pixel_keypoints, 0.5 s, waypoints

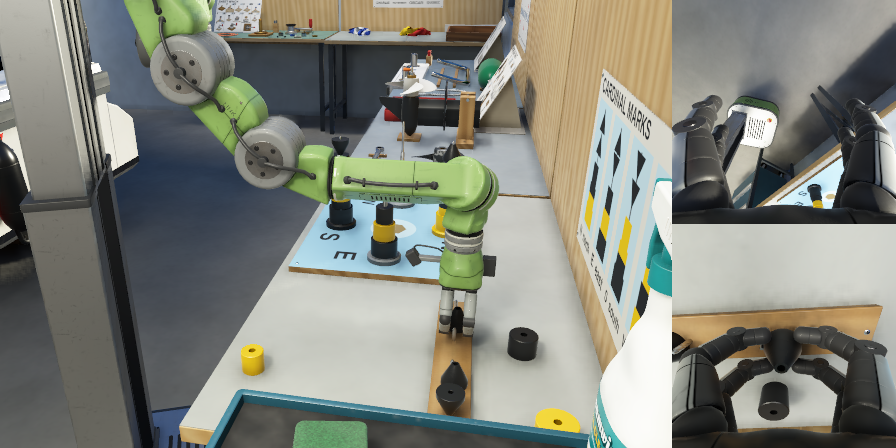R 204 172 1032, 2 92 40, 23 -40 89, 20, tips 19 -19 129, 18 17 130, -18 15 129, -18 -18 131. L -372 -386 1755, 1 92 40, 91 -18 38, 126, tips 18 74 147, 18 -74 147, -18 -74 147, -18 74 147. Base. Camera 598, -1 -92 -40

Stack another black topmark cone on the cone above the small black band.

R600429533597531538595522525t499510493i500477484m500479486r500526482 L366234500395295500345302500 B500500500
